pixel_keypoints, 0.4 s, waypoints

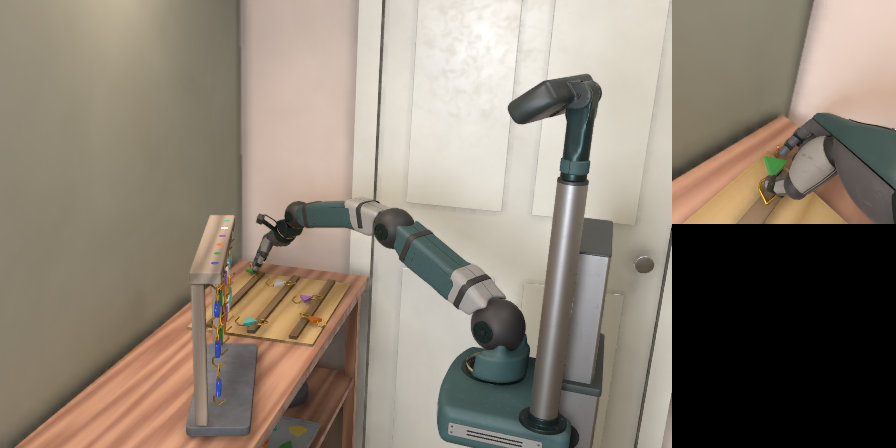R -233 120 2160, -51 85 13, -11 -21 97, 21, tips 15 21 125, 16 72 126, 6 43 74. Base. Camera 798, 3 -95 -30

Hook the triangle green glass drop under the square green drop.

R439513500419568502418563499t500500500i500500500m500500500 B500500500
